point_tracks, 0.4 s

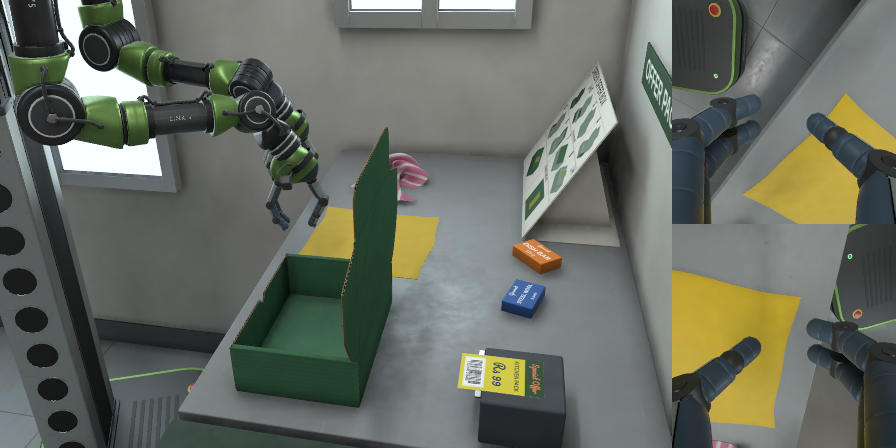R -75 -9 1371, 4 88 47, -100 1 6, 36, tips 0 -27 146, 12 26 147, -12 26 147. L -100 -108 1558, 4 88 47, 96 -16 22, 36, tips 0 27 145, 12 -26 147, -12 -26 147. Base. Camera 724, -5 -88 -47
0: (293.2, 162.7, 1.315)
1: (311.5, 218.5, 1.369)
2: (283.2, 218.8, 1.373)
3: (0.000, -0.027, 0.146)
4: (0.012, 0.026, 0.147)
5: (-0.012, 0.026, 0.147)
10: (287.0, 124.2, 1.502)
11: (302.9, 173.1, 1.564)
12: (278.7, 176.6, 1.552)
13: (0.000, 0.027, 0.145)
14: (0.012, -0.026, 0.147)
15: (-0.012, -0.026, 0.147)
base: (0.000, 0.000, 0.000)

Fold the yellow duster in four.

0: (292.7, 162.6, 1.314)
1: (311.0, 218.4, 1.368)
2: (282.7, 218.7, 1.372)
10: (286.5, 124.2, 1.501)
11: (302.4, 173.1, 1.563)
12: (278.1, 176.7, 1.551)
13: (0.000, 0.027, 0.146)
base: (0.006, 0.005, -0.017)
